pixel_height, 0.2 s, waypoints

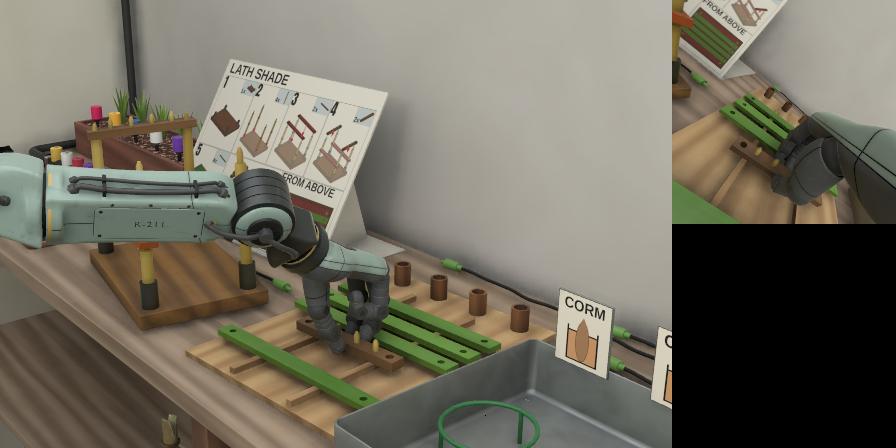R 11 548 1140, 9 99 8, 73 -13 68, 17, tips 19 37 148, 31 73 150, 8 74 150, -13 49 72. Base. Camera 585, 0 33 94, 100 1 0

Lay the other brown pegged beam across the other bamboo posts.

R347333038500500500485t502520493i498489497m499491496r500500498 B500500500
